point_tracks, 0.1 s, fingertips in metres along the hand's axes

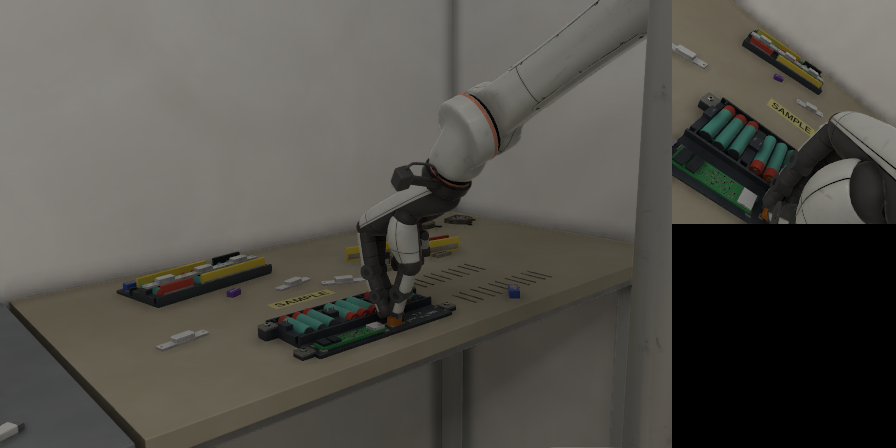R 80 114 954, 2 98 21, -61 -15 78, 0, tips 21 60 175, 33 71 177, 8 70 175, -14 58 85, -30 58 76. Base. Camera 1149, -3 -98 -21
0: (390.8, 220.6, 0.929)
1: (396.2, 304.8, 0.947)
2: (386.7, 301.3, 0.962)
3 thumb: (0.021, 0.060, 0.175)
4 index: (0.033, 0.071, 0.177)
5 middle: (0.008, 0.070, 0.175)
6 ring: (-0.014, 0.058, 0.085)
7 little: (-0.030, 0.058, 0.076)
base: (0.000, 0.000, 0.000)

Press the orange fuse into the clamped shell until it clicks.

0: (391.3, 217.5, 0.928)
1: (396.9, 301.9, 0.945)
2: (387.4, 298.6, 0.961)
3 thumb: (0.025, 0.092, 0.161)
4 index: (0.030, 0.056, 0.170)
5 middle: (0.008, 0.057, 0.169)
6 ring: (-0.015, 0.059, 0.081)
7 little: (-0.030, 0.059, 0.073)
